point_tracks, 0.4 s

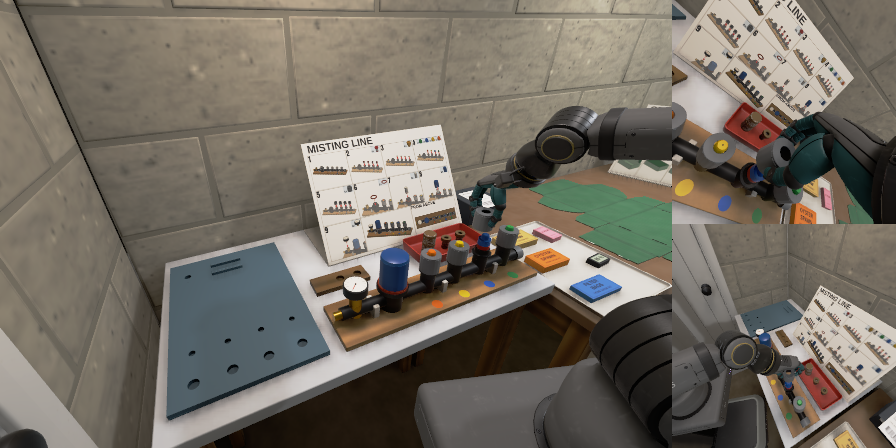R 302 -14 621, 2 87 50, -20 -49 85, 32, tips 13 17 104, 21 62 105, 6 61 105. Camera 1283, -3 -87 -50
0: (498.4, 158.4, 0.561)
1: (492.1, 222.1, 0.599)
2: (476.5, 210.1, 0.643)
3: (0.013, 0.017, 0.104)
4: (0.021, 0.062, 0.105)
5: (0.006, 0.061, 0.105)

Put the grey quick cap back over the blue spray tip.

0: (504.1, 161.2, 0.562)
1: (495.4, 222.9, 0.606)
2: (483.9, 214.3, 0.637)
3: (0.014, 0.033, 0.100)
4: (0.019, 0.053, 0.103)
5: (0.006, 0.054, 0.103)
